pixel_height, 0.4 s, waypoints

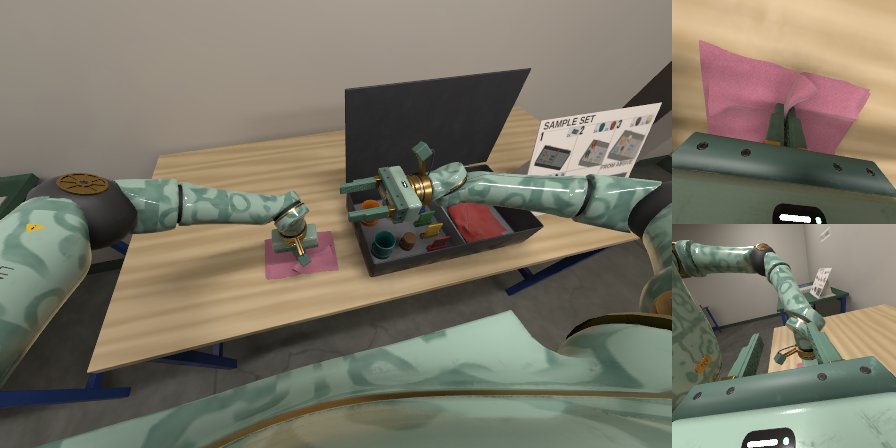R 27 333 285, -98 1 -22, -22 0 98, 62. L -104 588 299, 0 100 0, -98 0 -18, 3. Base. Head -14 55. Camera 604, 0 82 57, 100 0 0

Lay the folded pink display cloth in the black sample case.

R349200271 L298252031499501500497 B500500500
